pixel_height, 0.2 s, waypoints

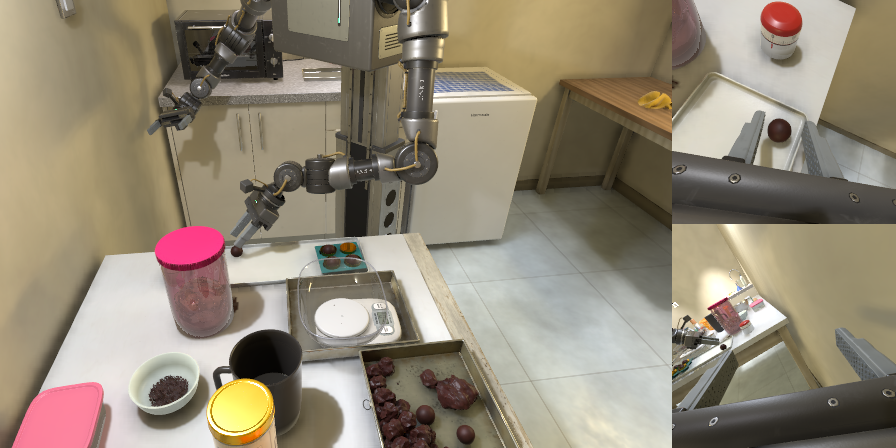R -577 559 1458, -12 7 -99, -96 23 14, 110. L -246 651 940, -65 72 -25, -37 0 93, 43. Base. Camera 711, 1 54 84, 100 -1 0

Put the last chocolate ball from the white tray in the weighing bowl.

R165127153 L236242042500500500500 B500500500
